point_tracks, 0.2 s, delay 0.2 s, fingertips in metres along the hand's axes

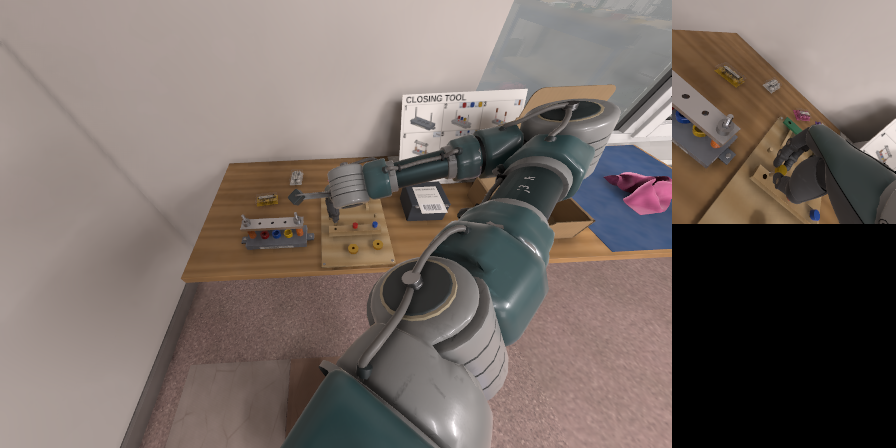R -4 -23 636, 2 63 77, -16 -76 63, 7, tips 15 36 124, 24 56 125, 6 60 125, -10 40 61, -21 40 55. Base. Head -54 50. Camera 570, -2 -63 -77
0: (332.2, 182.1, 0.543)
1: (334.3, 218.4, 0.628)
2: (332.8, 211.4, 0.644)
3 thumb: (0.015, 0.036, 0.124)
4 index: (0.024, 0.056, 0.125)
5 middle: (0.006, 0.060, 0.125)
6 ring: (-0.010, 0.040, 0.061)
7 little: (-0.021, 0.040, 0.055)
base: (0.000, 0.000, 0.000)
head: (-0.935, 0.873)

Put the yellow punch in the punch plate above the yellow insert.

0: (309.3, 158.0, 0.485)
1: (315.6, 200.5, 0.572)
2: (313.3, 195.4, 0.584)
3 thumb: (0.017, 0.048, 0.120)
4 index: (0.023, 0.051, 0.123)
5 middle: (0.006, 0.053, 0.122)
6 ring: (-0.009, 0.041, 0.058)
7 little: (-0.021, 0.040, 0.053)
